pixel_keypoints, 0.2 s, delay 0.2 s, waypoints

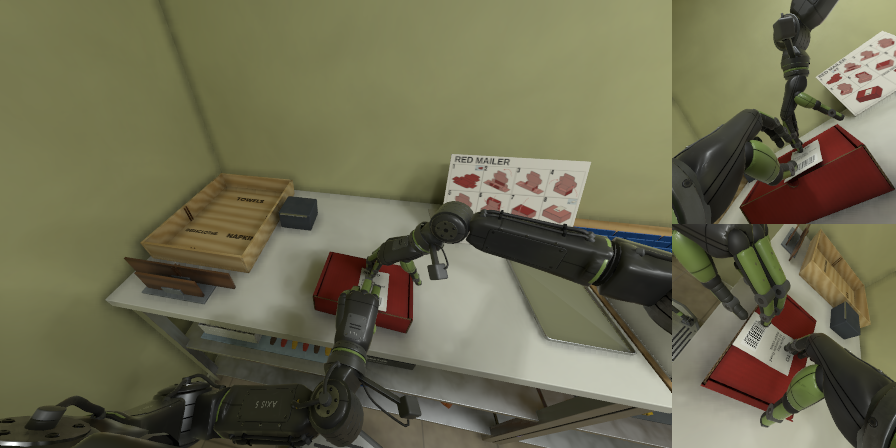R 149 137 579, 17 73 67, -93 -10 35, 96, tips 15 -13 123, 21 105 125, 4 108 125, -12 107 122, -28 104 103. L 77 170 506, 24 1 97, -15 99 3, 28, tips 15 -25 124, 24 -68 126, 7 -68 125, -10 -40 66, -21 -39 59. Base. Camera 580, 0 -75 -66

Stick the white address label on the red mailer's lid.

R557533490583586485536574491t500500500i500501499m500488502r500500500l500501499 L512629524518622519523579518t500514500i500486500m500485500r500500500l500500499 B500499500
